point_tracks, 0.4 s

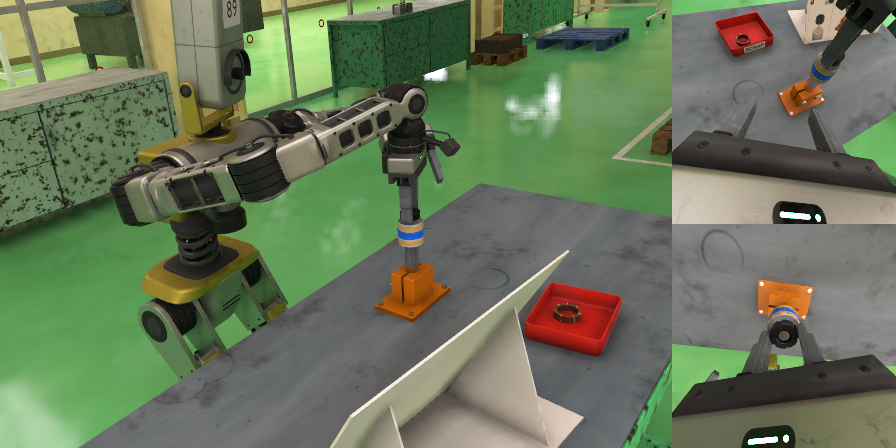R 139 -26 1178, 8 91 41, -33 41 -85, 37. L 177 -93 1310, 25 88 -40, -96 18 -20, 72. Base. Camera 663, -9 -91 -40
0: (406.3, 148.5, 1.130)
1: (412.1, 203.5, 1.203)
2: (405.2, 215.3, 1.154)
10: (402.8, 132.1, 1.359)
11: (398.8, 182.6, 1.301)
12: (439.8, 175.3, 1.319)
base: (0.000, 0.000, 0.000)

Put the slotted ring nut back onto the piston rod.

0: (406.2, 149.6, 1.130)
1: (420.1, 207.8, 1.185)
2: (397.3, 212.8, 1.173)
10: (402.9, 132.1, 1.359)
11: (398.9, 182.6, 1.301)
12: (439.9, 175.4, 1.319)
